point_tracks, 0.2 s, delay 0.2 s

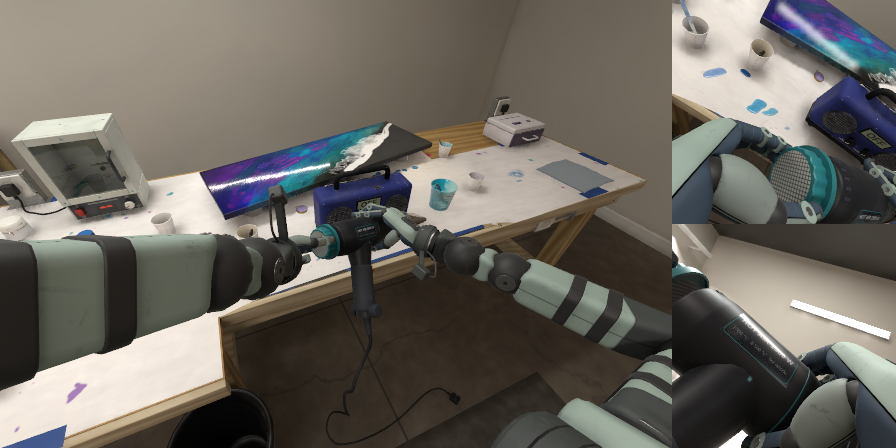R 61 18 604, -76 29 58, -31 -95 7, 59, tips 12 5 104, 20 82 106, 3 72 105, -12 68 104. L -29 34 506, 74 -13 66, 64 -19 -75, 49, tips 13 -12 104, 19 -74 107, 5 -73 105, -9 -36 47. Base. Head -24 40. Camera 1467, 0 -76 -65
0: (414.9, 214.5, 0.534)
1: (369.1, 248.9, 0.602)
2: (357.7, 213.9, 0.607)
3: (0.012, 0.005, 0.104)
4: (0.020, 0.082, 0.106)
5: (0.003, 0.072, 0.105)
6: (-0.012, 0.068, 0.104)
10: (258.0, 255.1, 0.427)
11: (331.1, 238.9, 0.480)
12: (308.2, 244.2, 0.532)
13: (0.013, -0.012, 0.104)
14: (0.019, -0.074, 0.107)
15: (0.005, -0.073, 0.105)
16: (-0.009, -0.036, 0.047)
base: (0.000, 0.000, 0.000)
head: (-0.427, 0.706)

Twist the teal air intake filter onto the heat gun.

0: (415.1, 213.5, 0.533)
1: (368.2, 245.1, 0.600)
2: (358.9, 216.8, 0.605)
3: (0.018, 0.056, 0.086)
4: (0.016, 0.058, 0.108)
5: (0.004, 0.059, 0.102)
6: (-0.011, 0.060, 0.103)
10: (260.2, 254.3, 0.429)
11: (330.0, 238.9, 0.488)
12: (312.1, 243.1, 0.528)
13: (0.014, -0.037, 0.098)
14: (0.019, -0.069, 0.108)
15: (0.005, -0.053, 0.100)
16: (-0.009, -0.037, 0.047)
head: (-0.425, 0.706)
